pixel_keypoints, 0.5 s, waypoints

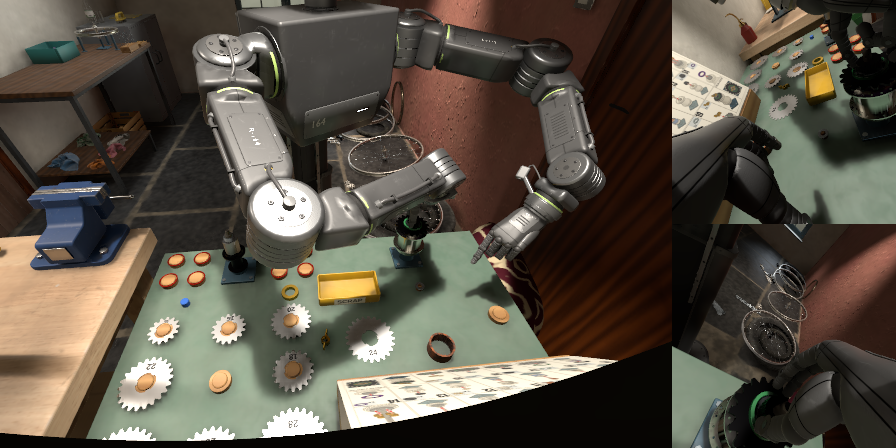R 180 -18 724, 1 75 66, 14 -66 74, 30, tips 17 15 105, 20 58 105, 5 59 105, -8 34 55, -18 33 50. L 325 57 650, -7 65 76, 85 -36 39, 60, tips 13 11 103, 13 -87 104, 5 -36 62, -9 -34 55, -18 -33 50. Base. Camera 1404, 0 -75 -66

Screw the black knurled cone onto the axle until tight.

R580424496571496505572482489t498515497i500500500m500500500r500500499l500500500 L681481500664528500639550500t500500500i500497499m500500500r500500499l501500499 B500500500
